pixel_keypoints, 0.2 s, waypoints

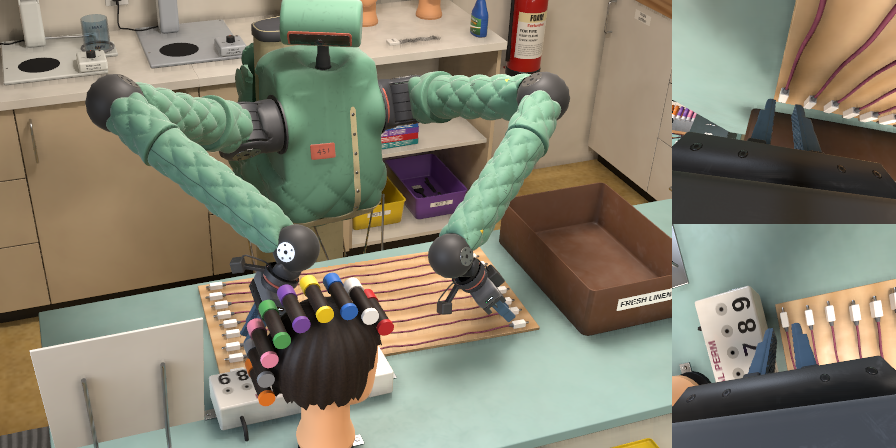R -168 215 1782, -45 82 36, -28 -51 81, 21. L 353 181 1926, 62 57 55, -26 -50 82, 23. Base. Camera 1210, 0 -85 -52

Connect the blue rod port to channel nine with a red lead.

R438610507414691507410672507 L637582500663619500671637500 B500500500
